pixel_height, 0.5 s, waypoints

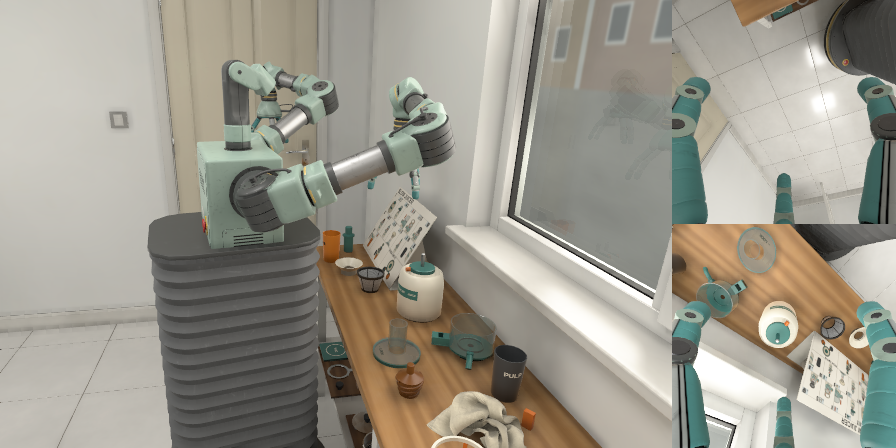R 182 307 1218, 0 100 0, -33 0 94, 142, tips 0 -82 147, 71 41 147, -71 41 147. L -241 273 1727, 0 100 0, 34 0 -94, 142, tips 0 82 147, 71 -41 147, -71 -41 147. Base. Camera 740, 1 32 95, 100 -2 0

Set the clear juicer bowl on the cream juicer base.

R433244286500482500500 L269141467500500500500 B500500500
